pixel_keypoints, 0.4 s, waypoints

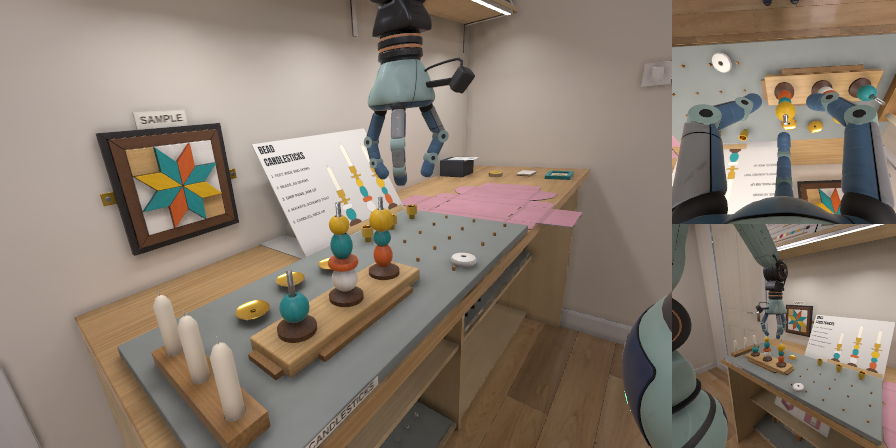R 101 -80 495, 9 95 30, -97 15 -20, 58, tips 0 -37 147, 32 19 146, -32 18 147. Base. Camera 1109, -9 -95 -31

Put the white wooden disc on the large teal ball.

R615339649635442637592451644t500500500i500500500m500500500 B500500500
